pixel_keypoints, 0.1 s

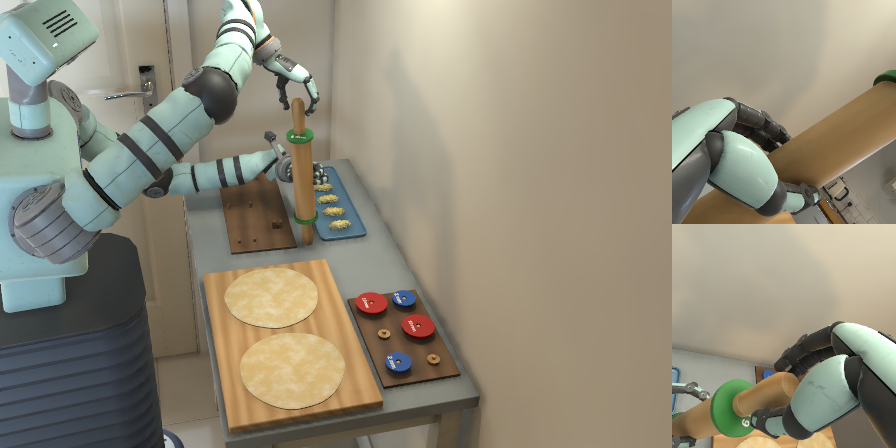R -77 -237 1469, 4 79 61, 93 19 -31, 38, tips 13 15 105, 18 66 105, 3 65 105. L -69 -101 1578, -11 32 -94, -99 -2 10, 39, tips 14 -13 105, 18 -64 105, 3 -64 106. Base. Camera 979, 3 -83 -56

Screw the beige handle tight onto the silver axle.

R457241500447321501476327499t500500500i500499500m500501500 L475410501458430501478430502t501475494i499514497m500509498
